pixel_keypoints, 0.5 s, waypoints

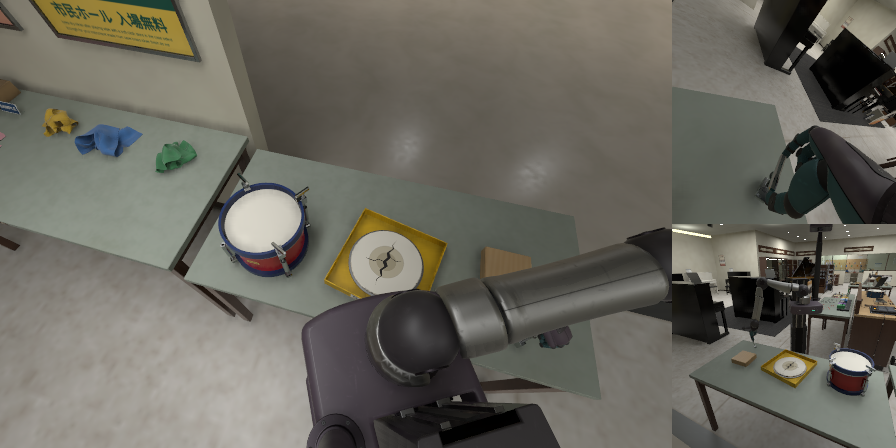R 605 327 874, 0 51 86, 58 70 -42, 35, tips 16 12 125, 15 79 125, 6 45 64, -10 41 58, -22 41 52. Base. Head -13 60. Camera 1025, 0 -51 -86

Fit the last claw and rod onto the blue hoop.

R723659489691662487702680494t500508500i500493500m500500500r500499500l500500500
